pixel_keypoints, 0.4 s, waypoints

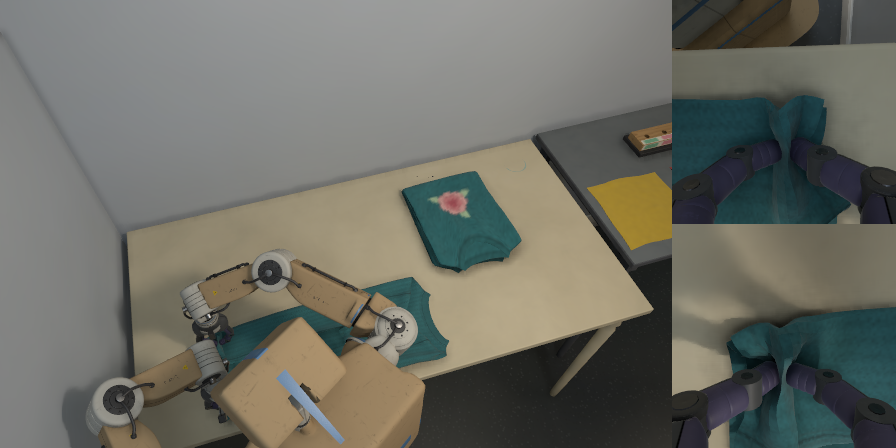R -329 333 1504, 3 60 80, 96 -24 15, 1, tips 0 -10 143, 0 8 143. L -280 471 1397, 3 61 79, -96 24 -15, 2, tips 0 10 144, 0 -8 143. Base. Camera 1409, -3 -60 -80

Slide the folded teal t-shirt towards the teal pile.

R375637486380669487385667486t500523487i500468479 L384736485390763486396761485t500477487i500532480 B500500500
